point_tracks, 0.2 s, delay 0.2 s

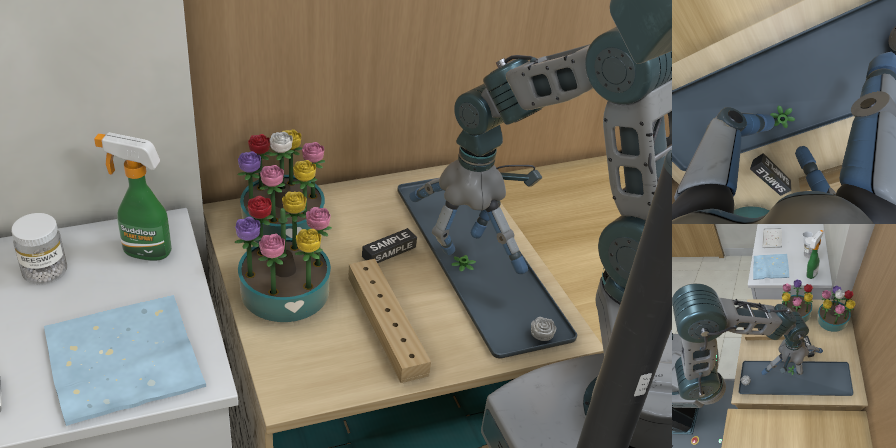R 223 22 1548, -3 78 63, -76 39 -52, 48, tips 0 -31 158, 124 0 138, 0 37 158, -124 0 138. Base. Camera 1059, 2 -78 -63
0: (472.2, 180.0, 1.472)
1: (477.0, 228.1, 1.565)
2: (450.0, 243.8, 1.530)
3: (0.000, -0.031, 0.158)
4: (0.124, 0.000, 0.138)
5: (0.000, 0.037, 0.158)
6: (-0.124, 0.000, 0.138)
base: (0.000, 0.000, 0.000)

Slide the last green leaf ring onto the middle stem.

0: (473.9, 183.8, 1.478)
1: (475.2, 233.5, 1.566)
2: (456.4, 244.6, 1.541)
3: (0.000, -0.022, 0.157)
4: (0.123, 0.000, 0.138)
5: (0.000, 0.024, 0.157)
